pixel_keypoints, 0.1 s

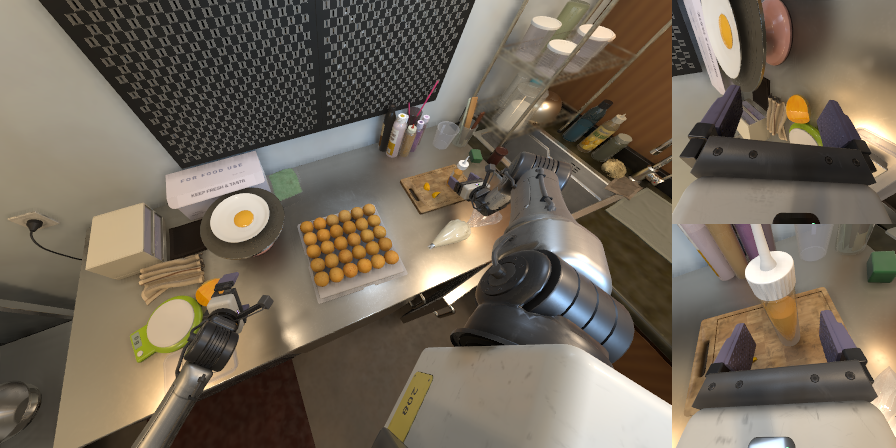R 525 -186 938, -20 -65 73, 98 -18 11, 80. L -271 189 607, -15 -31 94, 15 93 33, 94. Base. Head -52 61. Camera 1641, 0 -49 -87

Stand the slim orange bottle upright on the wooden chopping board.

R652455443617438457643431459 L386651500 B500500500 E501500
